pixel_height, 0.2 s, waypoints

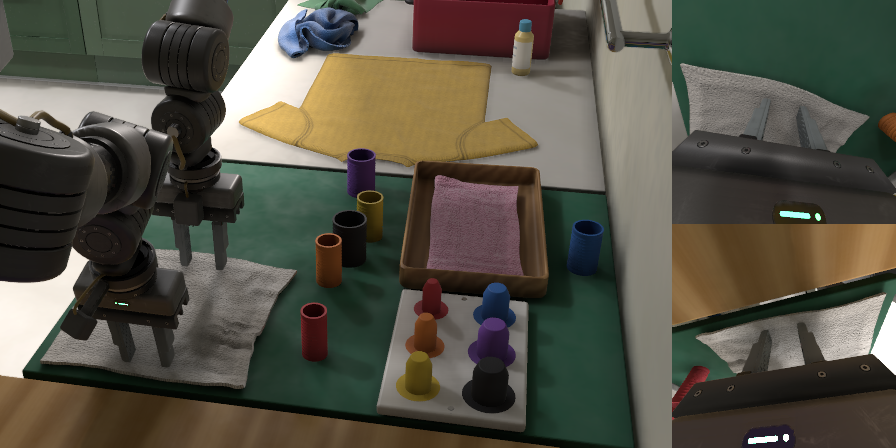R -224 690 831, 3 98 17, -98 -1 20, 37. L -183 693 1030, 0 100 0, 98 0 -19, 38. Camera 716, 0 53 85, 100 1 0

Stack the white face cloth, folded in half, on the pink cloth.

R148349025500500499500 L204255022500501500500
